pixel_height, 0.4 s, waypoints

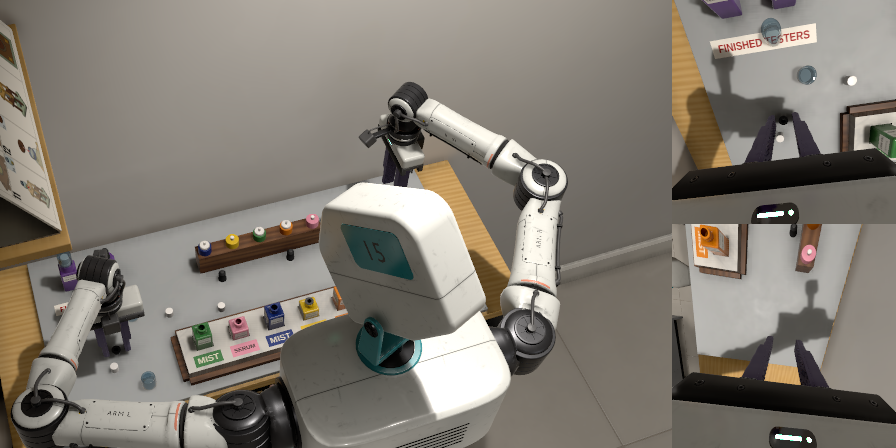R 225 1569 1271, 0 100 0, -35 0 94, 40. L -328 1691 933, 0 100 0, 94 0 35, 31. Base. Camera 1728, 5 80 60, 100 -7 0

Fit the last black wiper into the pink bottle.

R392186159 L115346034500500500479 B500500500
